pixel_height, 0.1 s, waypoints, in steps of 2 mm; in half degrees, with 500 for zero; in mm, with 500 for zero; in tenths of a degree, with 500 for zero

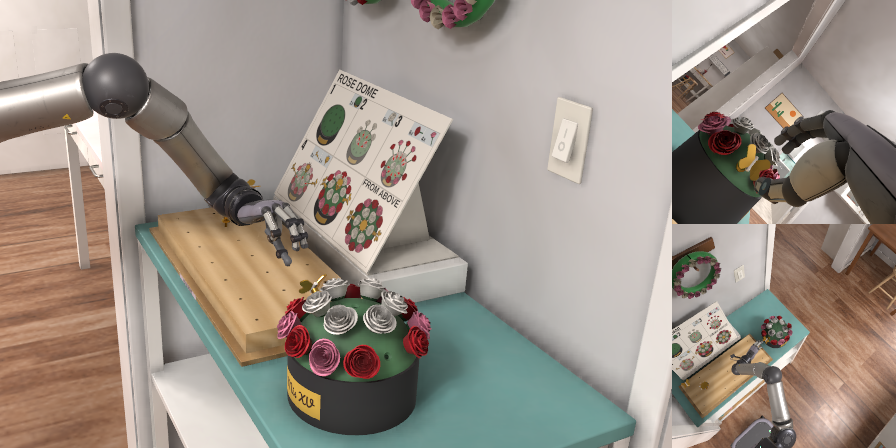R -51 505 1089, 45 64 -62, 37 -77 -52, 39, tips 12 14 104, 20 65 105, 5 65 105, -8 34 55. Base. Camera 1503, 1 39 92, 100 -3 0

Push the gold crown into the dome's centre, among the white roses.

R292250499500500500500t500499500i500500500m500500501r500500500 B500501500
